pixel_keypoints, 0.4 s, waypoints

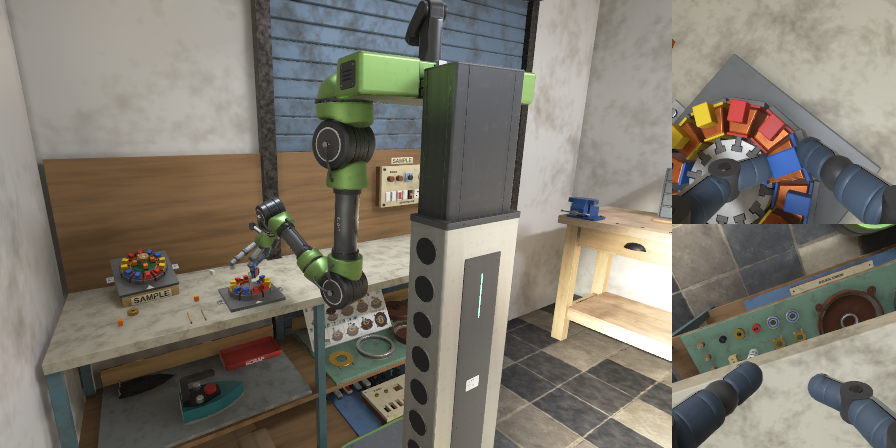R 538 75 1476, 0 97 23, -96 7 -26, 66, tips 0 -21 146, 12 104 128, -12 21 147. L -290 140 1257, -52 81 27, 42 -3 91, 56, tips 0 15 145, 12 -104 128, -12 -12 144. Base. Camera 519, -1 -97 -23

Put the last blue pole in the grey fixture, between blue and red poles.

R632483501637525500621527502t500500500i500500500m500500500 L432524503422563498411567509t500490496i500501501m500511495 B500500500
